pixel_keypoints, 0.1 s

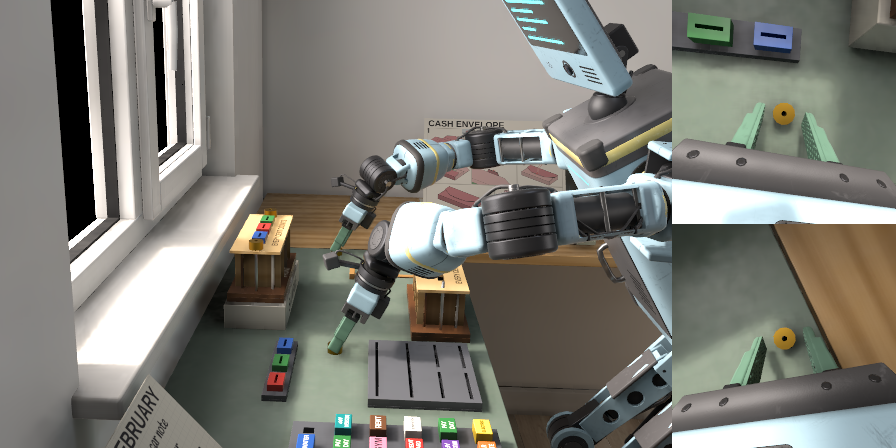R 7 50 2009, -45 81 37, 28 -26 92, 48. L 5 208 1466, -46 83 33, 18 -27 94, 48. Base. Camera 634, 2 -96 -28

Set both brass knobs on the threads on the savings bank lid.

R524476502498541502506530502 L532599502504666502497688503 B500500500
